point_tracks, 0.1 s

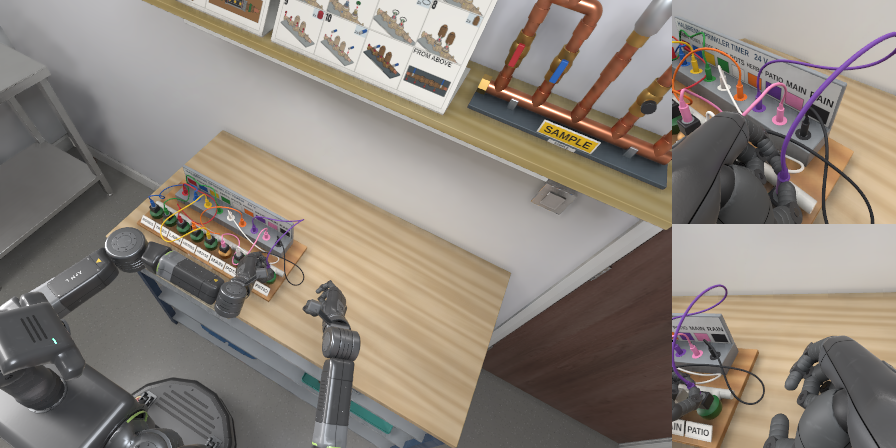R -66 201 1068, -65 5 76, 55 -65 52, 14, tips 17 27 106, 17 68 108, 6 43 74, -10 41 66, -21 39 60. L -202 134 1195, 51 17 84, 43 80 -42, 2, tips 18 -34 106, 18 -56 108, 7 -45 63, -10 -43 56, -22 -42 51. Base. Camera 2035, 10 -55 -83
0: (340.0, 300.3, 0.978)
1: (307.4, 300.7, 1.060)
2: (314.6, 291.5, 1.077)
3: (0.017, 0.027, 0.106)
4: (0.017, 0.068, 0.108)
5: (0.006, 0.043, 0.074)
6: (-0.010, 0.041, 0.066)
7: (-0.021, 0.039, 0.060)
10: (241.2, 263.4, 1.093)
11: (270.3, 269.6, 1.190)
12: (267.8, 263.6, 1.199)
13: (0.018, -0.034, 0.106)
14: (0.018, -0.056, 0.108)
15: (0.007, -0.045, 0.063)
16: (-0.010, -0.043, 0.056)
17: (-0.022, -0.042, 0.051)
base: (0.000, 0.000, 0.000)

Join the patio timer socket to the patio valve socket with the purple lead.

4: (0.017, 0.067, 0.108)
5: (0.006, 0.044, 0.074)
10: (241.4, 263.5, 1.096)
11: (270.4, 269.5, 1.193)
12: (268.1, 264.0, 1.201)
13: (0.020, -0.047, 0.099)
14: (0.022, -0.043, 0.100)
15: (0.007, -0.045, 0.062)
16: (-0.010, -0.043, 0.055)
17: (-0.021, -0.041, 0.051)
